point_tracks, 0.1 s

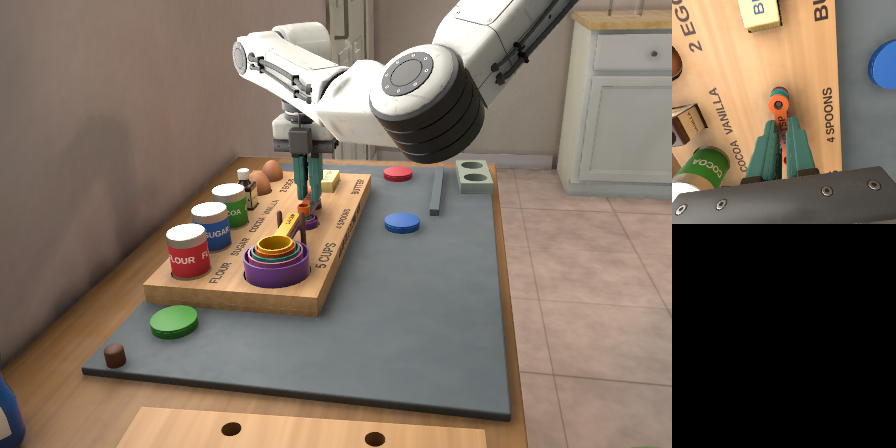R -43 -54 974, 3 91 42, 98 6 -20, 12. Base. Camera 436, -4 -91 -41
0: (304.4, 117.9, 0.924)
1: (299.0, 189.6, 0.977)
2: (318.0, 190.5, 0.971)
base: (0.000, 0.000, 0.000)

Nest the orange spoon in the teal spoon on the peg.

0: (304.7, 123.6, 0.928)
1: (300.2, 194.8, 0.981)
2: (317.5, 195.6, 0.975)
